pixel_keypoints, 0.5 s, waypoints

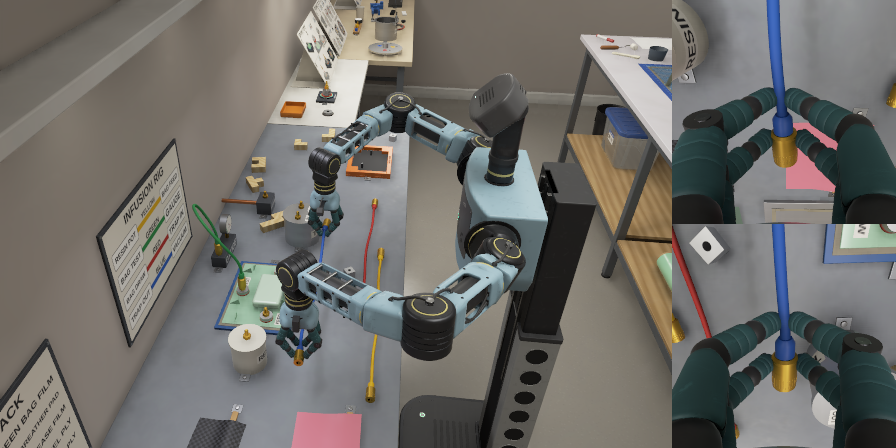R -32 12 1663, 0 81 59, -99 -9 11, 3, tips 19 -9 132, 19 10 132, -19 16 130, -19 -15 130. L -80 277 1286, -1 83 55, 99 7 -9, 2, tips 18 7 131, 19 -12 132, -19 -15 131, -19 15 130. Base. Camera 1986, 0 -82 -57

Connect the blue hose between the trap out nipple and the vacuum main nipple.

R488453501491504501486504501t500541465i500449443m500449450r500550450 L462621501468681501461680501t500460465i500552443m500550448r500449449 B485422499
